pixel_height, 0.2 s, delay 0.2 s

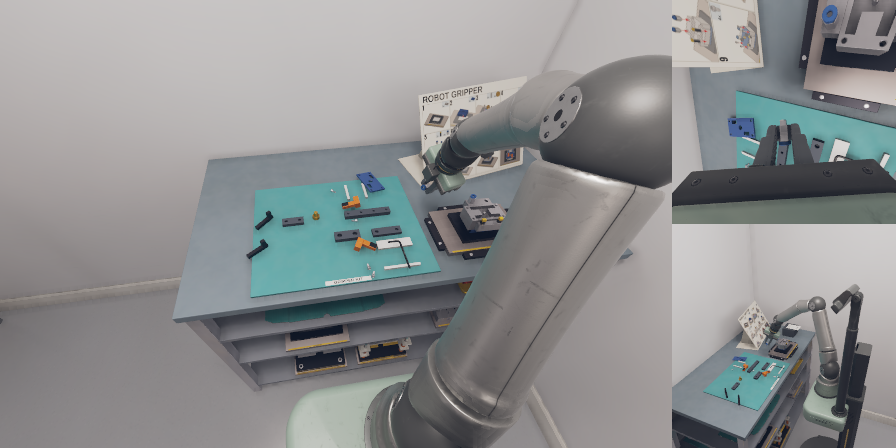R 251 515 591, -7 91 40, 34 40 -85, 18. Base. Head -9 49. Camera 660, 0 75 66, 100 0 0

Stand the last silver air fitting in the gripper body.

R461175175502533561482 B500500500 E499500
